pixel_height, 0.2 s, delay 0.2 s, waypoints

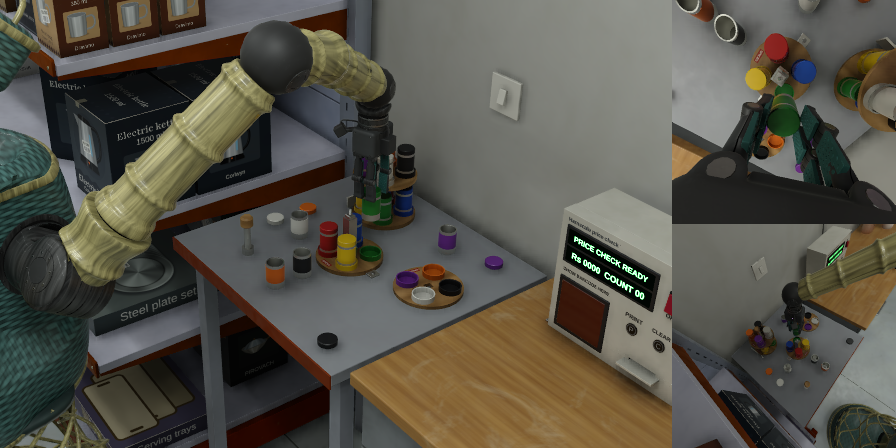R 85 1039 1895, 0 100 -1, 56 1 83, 38. Base. Camera 1223, 0 51 86, 100 -1 0

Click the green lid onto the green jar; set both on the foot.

R370213118501503499490 B500500500
